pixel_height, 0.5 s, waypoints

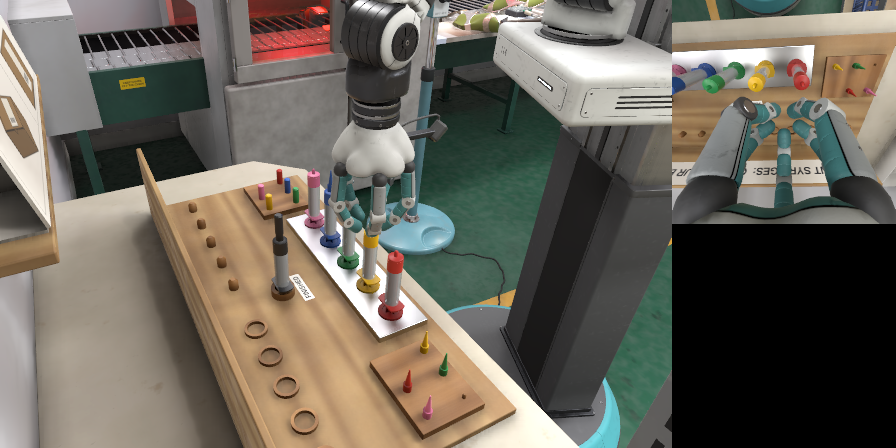R 51 394 590, 0 100 1, -48 1 -88, 24, tips 0 -20 147, 19 -6 146, 11 16 146, -11 16 147, -19 -6 146. Base. Camera 588, 1 56 83, 100 -1 0

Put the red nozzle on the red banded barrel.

R412355093499531500500t500500500i500500500m500499501r501499500l500500500 B500500500
